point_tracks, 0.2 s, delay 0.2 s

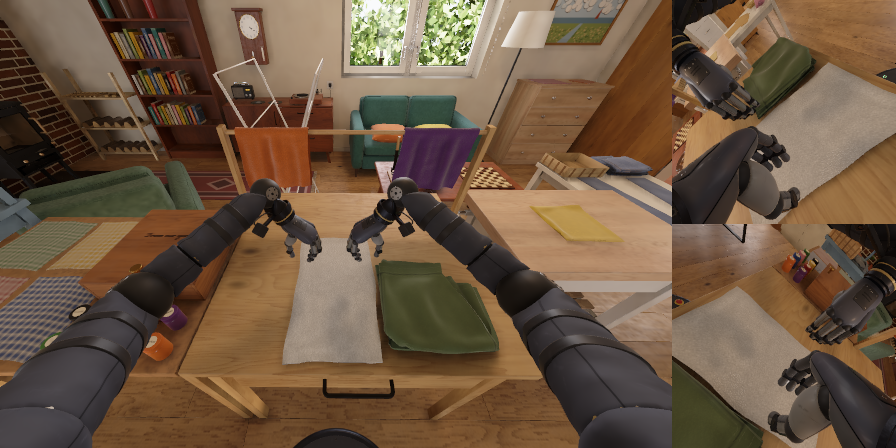R 94 93 670, 17 73 66, -98 17 7, 36, tips 15 21 124, 21 72 126, 4 73 125, -12 73 121, -27 75 109. L -104 95 673, -17 73 67, -98 -18 -5, 36, tips 15 -21 124, 21 -72 125, 4 -72 125, -13 -73 122, -28 -75 110. Base. Head 0 41. Camera 1438, 0 -75 -66
0: (362.8, 225.1, 0.590)
1: (375.9, 252.7, 0.668)
2: (357.1, 255.7, 0.672)
3: (0.015, 0.021, 0.124)
4: (0.021, 0.072, 0.126)
5: (0.004, 0.073, 0.125)
6: (-0.012, 0.073, 0.121)
7: (-0.027, 0.075, 0.109)
10: (303.3, 226.1, 0.593)
11: (291.0, 253.1, 0.672)
12: (309.5, 256.4, 0.675)
13: (0.015, -0.021, 0.124)
14: (0.021, -0.072, 0.125)
15: (0.004, -0.072, 0.125)
16: (-0.013, -0.073, 0.122)
17: (-0.028, -0.075, 0.110)
base: (0.000, 0.000, 0.000)
head: (0.000, 0.722)

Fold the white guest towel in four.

0: (363.7, 217.8, 0.617)
1: (374.9, 248.2, 0.687)
2: (356.6, 246.6, 0.702)
6: (-0.012, 0.073, 0.122)
7: (-0.028, 0.075, 0.109)
10: (302.5, 218.8, 0.621)
11: (292.0, 248.9, 0.692)
12: (310.1, 247.6, 0.705)
15: (0.004, -0.073, 0.126)
16: (-0.013, -0.072, 0.122)
